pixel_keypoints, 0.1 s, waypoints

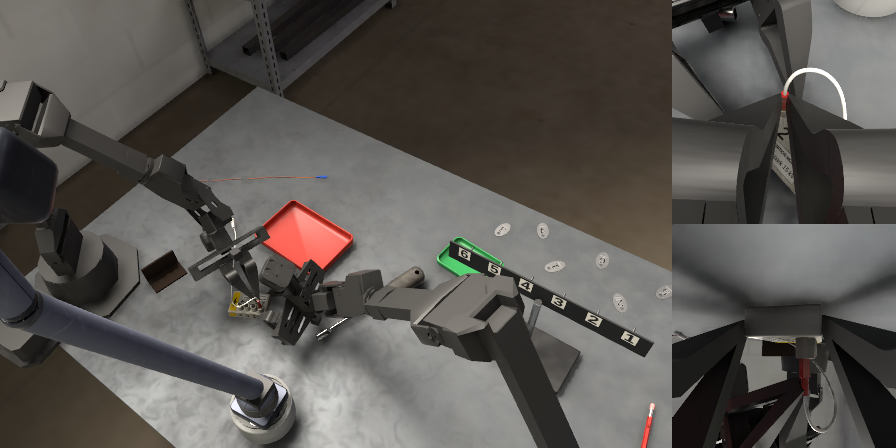R -128 148 1103, -72 13 69, -34 79 -51, 46. L -146 129 1081, 48 87 15, -82 50 -28, 3. Camera 1673, -9 -63 -77

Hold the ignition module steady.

R475614500437598499423640501 L384519500414610500421602499
